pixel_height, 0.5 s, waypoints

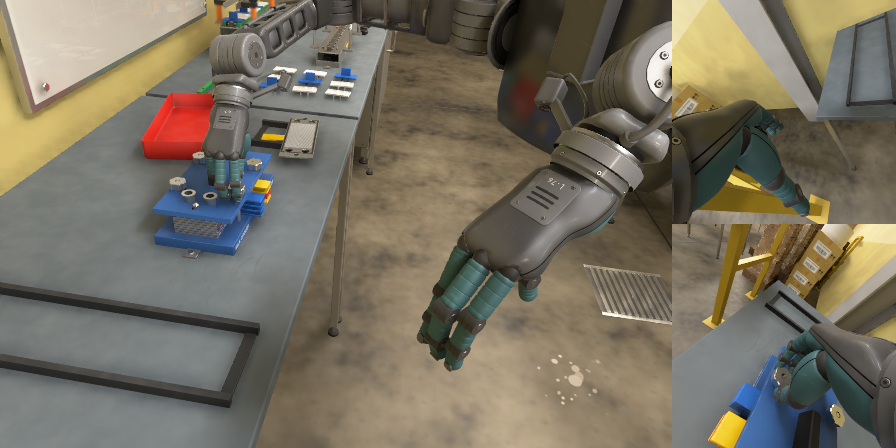R -149 449 760, 0 100 0, -13 0 -99, 19, tips 12 30 124, 25 66 126, 5 63 125, -10 42 56. L 145 304 325, 0 100 0, 85 0 53, 96, tips 15 12 123, 21 -106 124, 4 -106 125, -12 -107 122. Base. Camera 533, 3 56 83, 100 -5 0

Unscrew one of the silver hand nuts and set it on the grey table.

R235188084500387499485t506522493i497484495m500490496r500501500 L483311229 B500500500
